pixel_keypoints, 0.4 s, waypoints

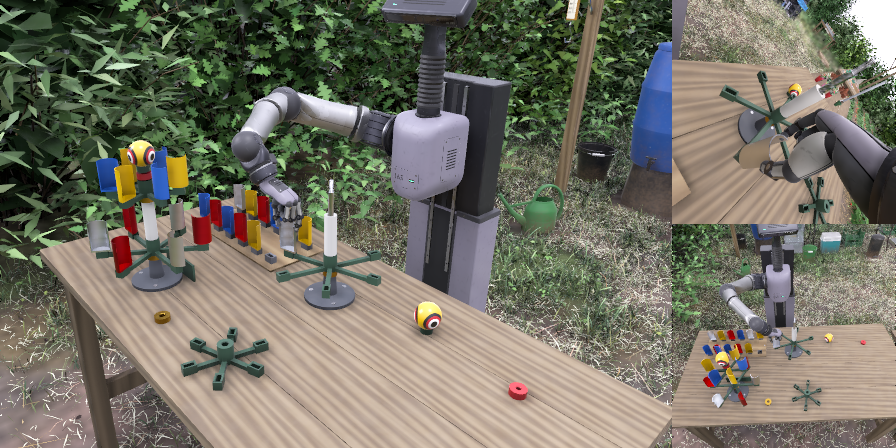R -112 3 1285, -1 91 42, 86 23 -47, 24, tips 13 14 105, 13 63 105, 5 38 53, -9 37 47. Base. Camera 686, 2 -91 -41

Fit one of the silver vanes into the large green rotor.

R444433480435505478456509484t500496500i500504500m500500501r500500500
